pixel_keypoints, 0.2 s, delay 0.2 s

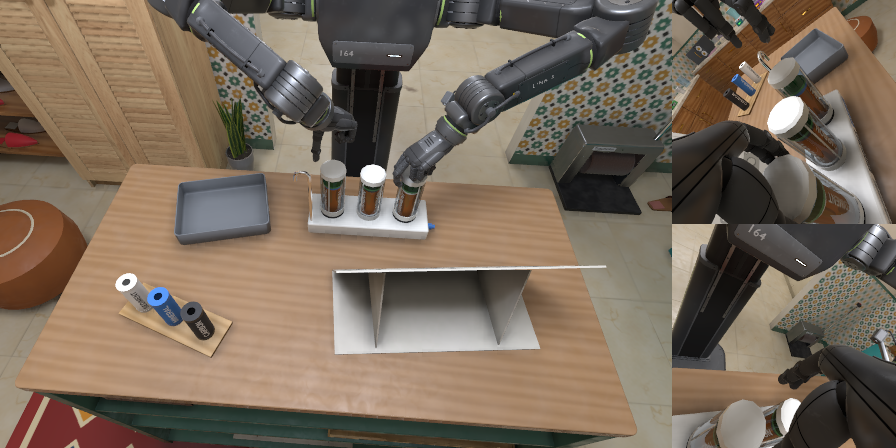R -8 -157 771, -2 60 80, 70 -56 44, 72, tips 12 -4 104, 20 79 107, 6 83 106, -8 33 55, -18 33 49. L 170 -105 832, 1 59 81, 94 -29 20, 62, tips 12 -2 104, 20 -76 105, 5 -77 106, -8 -34 54, -18 -33 48. Base. Camera 775, 2 -59 -80

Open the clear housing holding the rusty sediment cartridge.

R493303483468381512517382461t500500500i501504498m500500500r500500501l501499501 L587362498592437474561416522t500500500i500500500m500500500r500500501l501500502 B500500500
